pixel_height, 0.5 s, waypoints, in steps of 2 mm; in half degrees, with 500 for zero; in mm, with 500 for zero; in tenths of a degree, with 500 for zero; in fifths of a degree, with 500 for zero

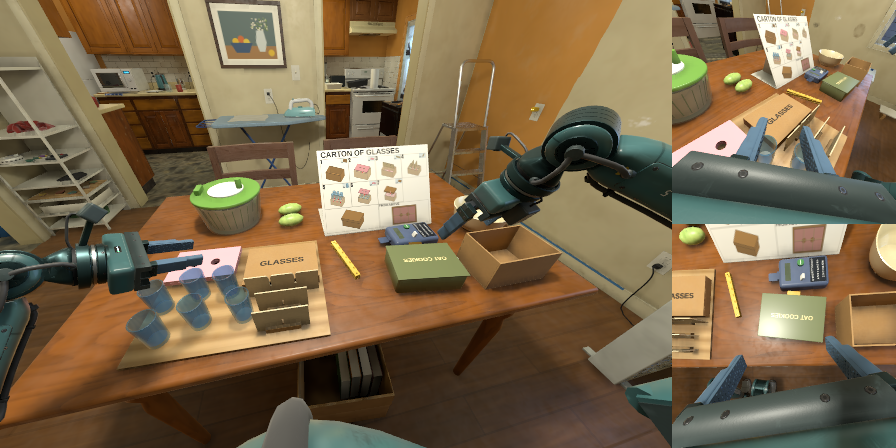R 265 264 364, -15 91 39, 93 -1 38, 110. L -294 311 334, 65 41 65, 68 8 -73, 46. Base. Head -9 36. Camera 1273, 0 58 81, 100 0 0

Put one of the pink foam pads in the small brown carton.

R467224504 L192248460452453513500
